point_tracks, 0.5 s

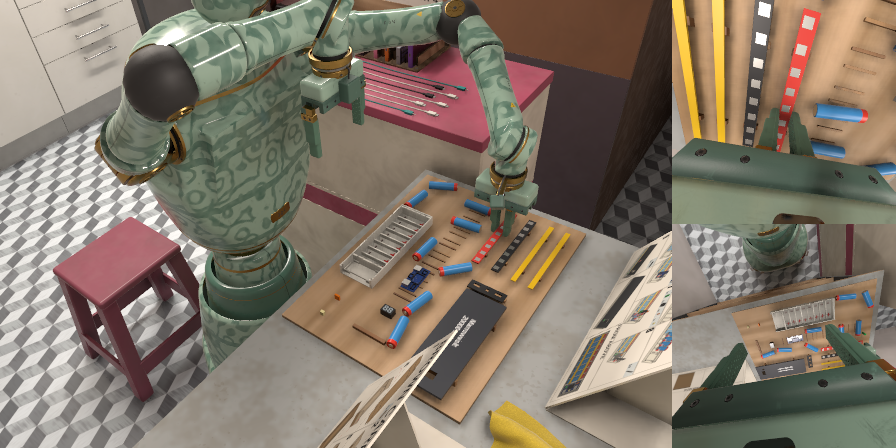R 3 -159 1011, 8 75 66, 62 -56 55, 110. L 342 7 1200, 9 75 66, -78 -35 51, 15. Base. Camera 851, -8 -75 -66
0: (330.8, 68.9, 0.932)
1: (313.0, 150.4, 0.975)
2: (358.8, 115.3, 1.047)
10: (506.0, 180.4, 1.121)
11: (492.4, 223.5, 1.209)
12: (508.0, 229.6, 1.191)
base: (0.000, 0.000, 0.000)

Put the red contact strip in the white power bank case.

0: (331.0, 69.6, 0.932)
1: (327.9, 140.0, 0.997)
2: (346.5, 125.6, 1.026)
10: (510.5, 146.9, 1.072)
11: (497.8, 195.1, 1.157)
12: (510.4, 199.6, 1.144)
base: (0.000, 0.000, 0.001)
